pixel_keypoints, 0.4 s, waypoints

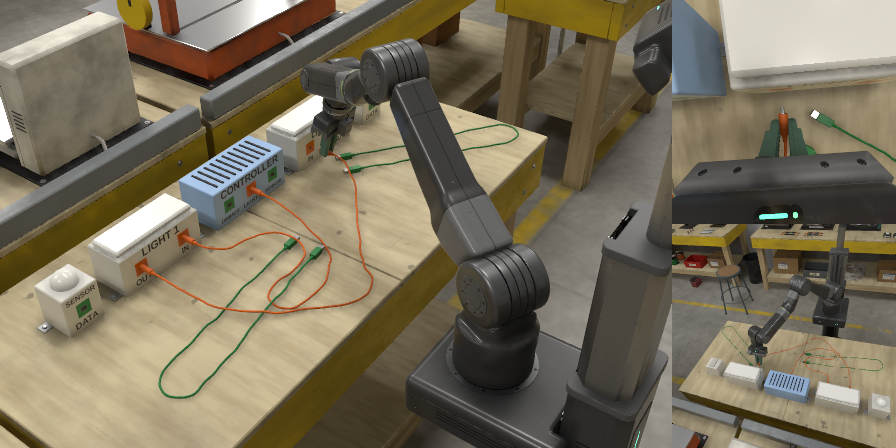R -22 -183 1996, -18 68 71, 60 -50 63, 11. Base. Camera 1987, -2 -80 -61

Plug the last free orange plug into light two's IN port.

R490328508479387510485382506 B500500500
